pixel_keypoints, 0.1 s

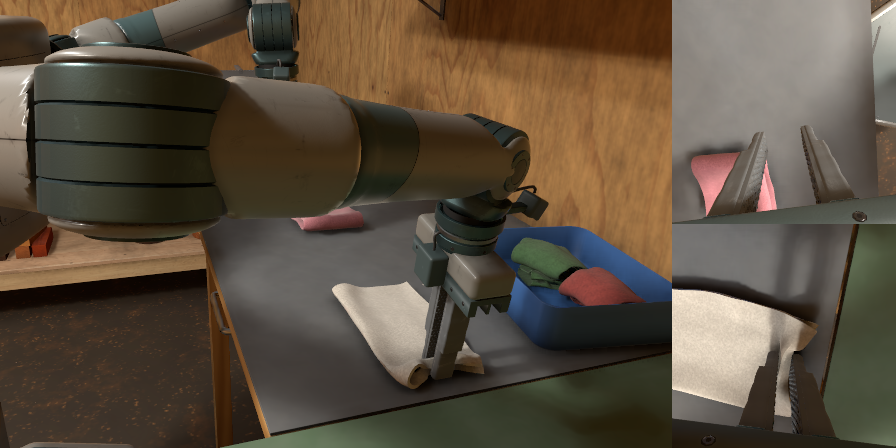R 120 161 676, -8 87 49, 31 49 -82, 13. L -86 -63 982, 4 93 37, -95 15 -28, 38. Base. Camera 1203, 3 -94 -35

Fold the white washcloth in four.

R618577503594690500605715506 L444340500 B500500500
